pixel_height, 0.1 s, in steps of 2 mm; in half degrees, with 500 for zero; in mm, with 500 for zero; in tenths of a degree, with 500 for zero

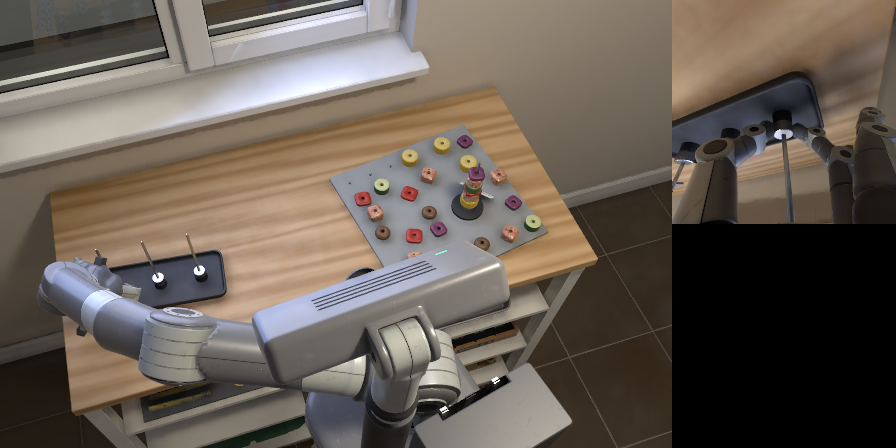R -507 1387 727, 2 88 48, -97 -11 24, 20, tips 0 -24 175, 30 105 172, 0 19 177, -30 99 175. Base. Camera 2266, 0 84 54, 100 0 0

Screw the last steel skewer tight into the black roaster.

R114285440501523500485t500518493i500503498m500471487r500497501
